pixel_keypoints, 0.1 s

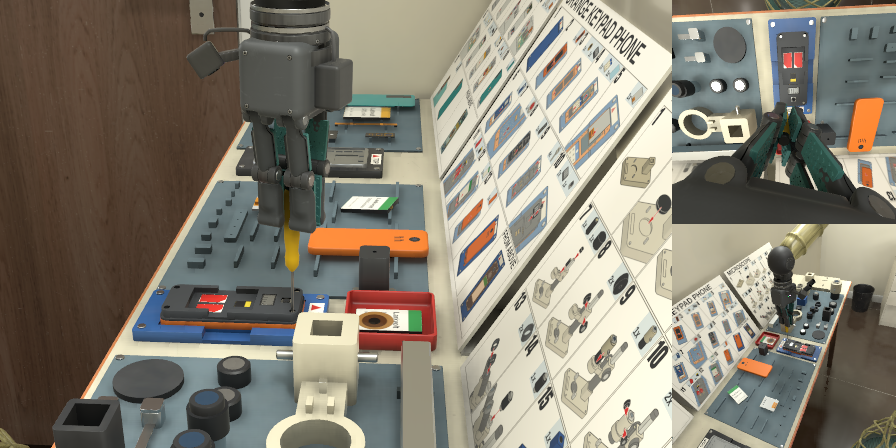R -38 -16 755, -1 92 39, 39 -36 85, 6. Base. Camera 404, 0 -92 -39

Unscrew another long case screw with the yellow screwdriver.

R454273501454483504455471499 B500500500
